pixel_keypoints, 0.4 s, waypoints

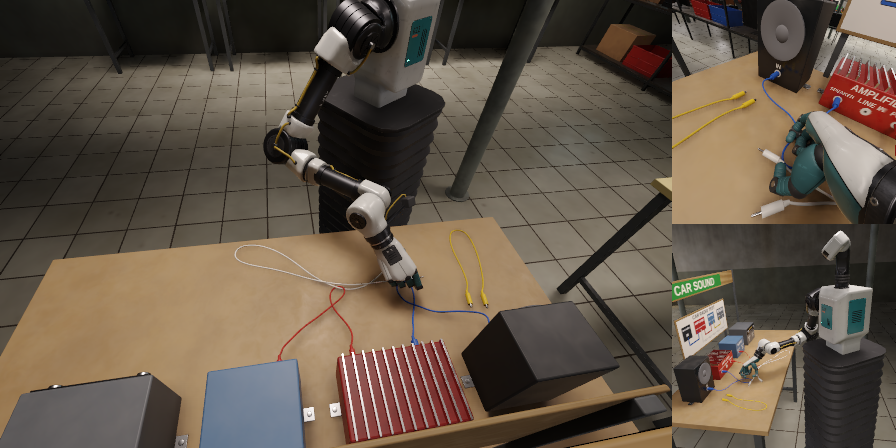R 194 135 815, 39 49 78, 37 70 -62, 20, tips 17 22 106, 17 72 107, 6 43 74, -10 40 66, -21 39 60. Base. Camera 716, 3 -67 -74

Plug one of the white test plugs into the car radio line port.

R564556536571575529578589536t500505500i500492500m500500500r500500499l500500500 B500500500
